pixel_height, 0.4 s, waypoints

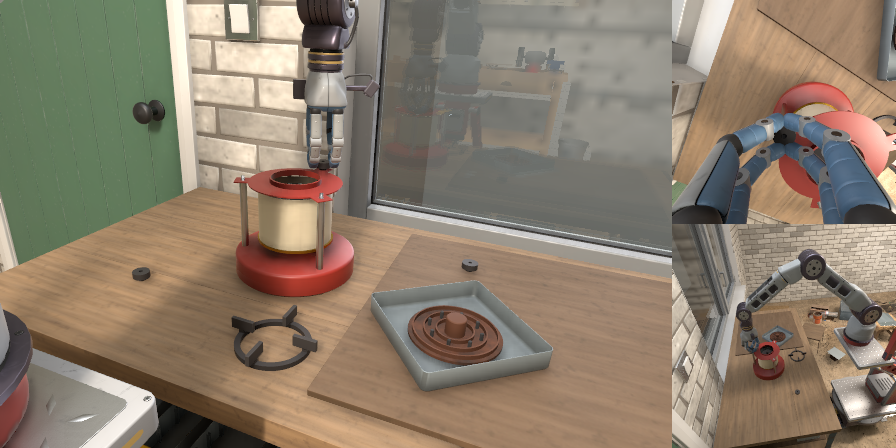R -14 221 817, 0 100 1, 15 1 -99, 0, tips 19 -6 146, 18 6 146, -18 7 146, -18 -6 146. Camera 402, 1 39 92, 100 -4 0

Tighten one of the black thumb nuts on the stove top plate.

R322158181500465500518t500489500i500513500m500511500r500486501
